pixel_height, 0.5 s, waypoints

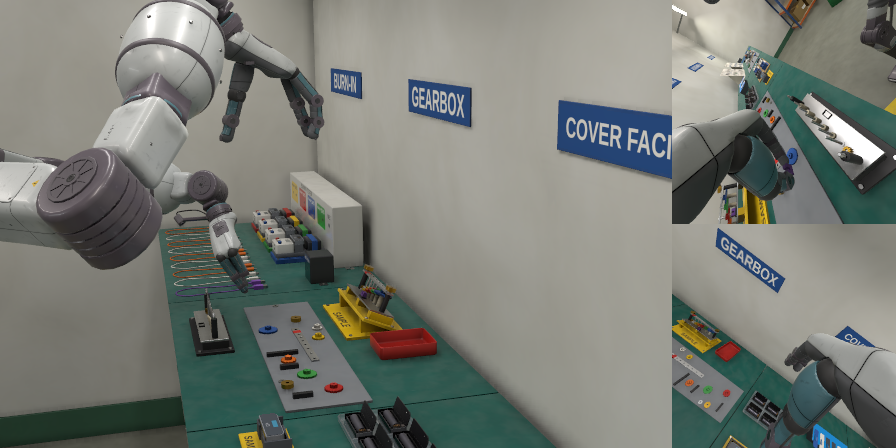R -116 152 1408, 0 100 0, 94 0 34, 119, tips 21 -14 152, 30 130 154, 6 130 155. L -241 584 1966, 38 92 11, -18 -4 98, 4, tips 21 -41 153, 25 -74 155, 9 -56 78. Base. Camera 691, -1 22 98, 100 2 0

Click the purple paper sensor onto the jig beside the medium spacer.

R268129539500500500500 L205287117503490494496t501491498i501508497m500500500 B500500500
